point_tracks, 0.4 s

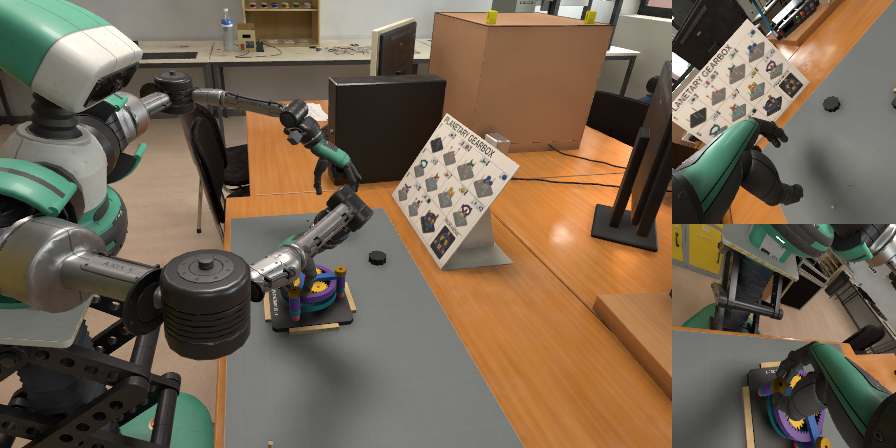R -79 125 901, -1 87 49, -89 -24 40, 20, tips 14 29 124, 24 65 125, 6 64 125, -10 41 59, -21 40 54. L -2 -85 1211, -1 87 49, -99 -6 9, 67, tips 15 -6 124, 24 -88 125, 6 -87 125, -10 -40 66, -21 -39 60. Base. Camera 1377, 2 -87 -49
0: (292.3, 234.3, 0.842)
1: (303.3, 290.5, 0.893)
2: (285.6, 284.4, 0.909)
3: (0.014, 0.029, 0.124)
4: (0.024, 0.065, 0.125)
5: (0.006, 0.064, 0.125)
6: (-0.010, 0.041, 0.059)
7: (-0.021, 0.040, 0.054)
10: (334.6, 146.3, 1.152)
11: (317.6, 189.3, 1.215)
12: (350.6, 191.2, 1.207)
13: (0.015, -0.006, 0.124)
14: (0.024, -0.088, 0.125)
15: (0.006, -0.087, 0.125)
16: (-0.010, -0.040, 0.066)
17: (-0.021, -0.039, 0.060)
base: (0.000, 0.000, 0.000)

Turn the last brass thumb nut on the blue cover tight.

0: (292.3, 233.7, 0.843)
1: (303.7, 288.6, 0.898)
2: (284.0, 285.9, 0.904)
3: (0.015, 0.030, 0.124)
4: (0.023, 0.063, 0.125)
5: (0.006, 0.063, 0.125)
6: (-0.010, 0.041, 0.062)
7: (-0.021, 0.039, 0.057)
10: (334.6, 146.3, 1.153)
11: (317.6, 189.3, 1.215)
12: (350.5, 191.3, 1.207)
14: (0.024, -0.087, 0.125)
